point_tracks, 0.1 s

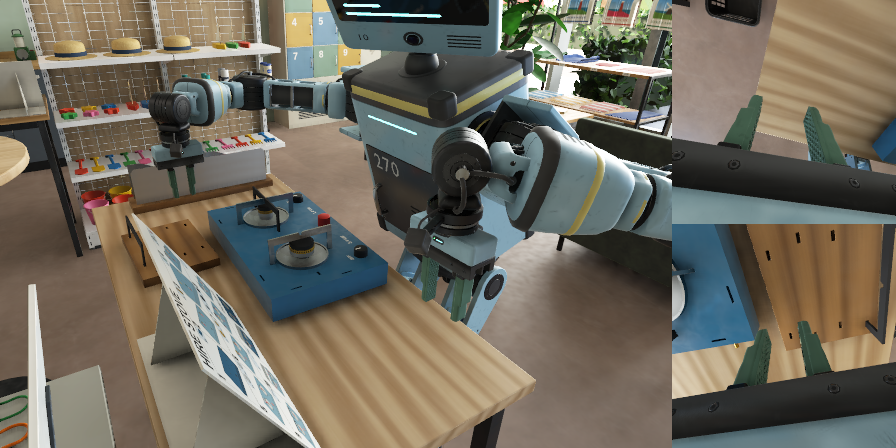R -383 -83 1165, 1 89 46, -85 24 -46, 30. L 152 109 655, 1 89 45, -57 -37 74, 46. Base. Camera 614, 0 -89 -46
0: (175.3, 143.9, 1.110)
1: (193.0, 187.9, 1.176)
2: (173.0, 192.1, 1.153)
10: (451.5, 224.9, 0.601)
11: (425.8, 289.3, 0.679)
12: (460.1, 312.2, 0.631)
base: (0.000, 0.000, 0.000)

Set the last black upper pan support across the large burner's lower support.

0: (154.4, 145.7, 1.098)
1: (172.9, 190.2, 1.164)
2: (152.2, 194.3, 1.140)
10: (451.7, 225.0, 0.600)
11: (425.9, 289.4, 0.679)
12: (460.3, 312.3, 0.631)
